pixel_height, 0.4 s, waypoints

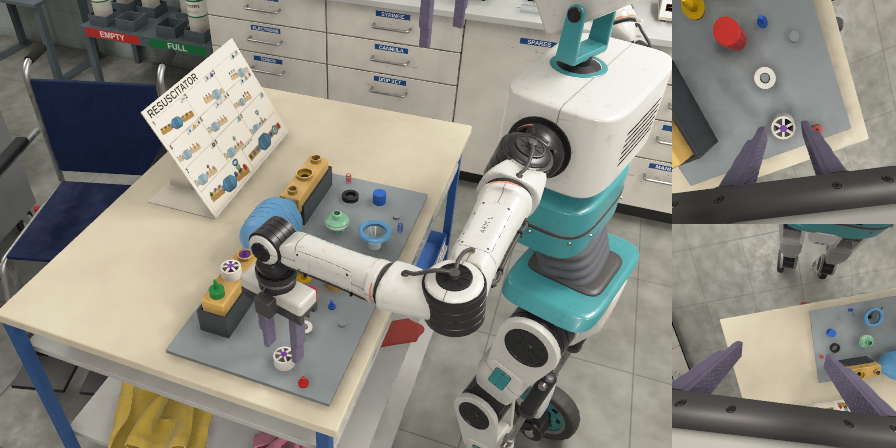R 235 601 1405, 0 100 0, -64 0 -77, 128. L -105 927 768, 0 100 0, 82 0 -57, 54. Base. Camera 984, -1 64 77, 100 1 0

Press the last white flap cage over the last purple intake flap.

R441030384 L283350045499500500500 B500500500
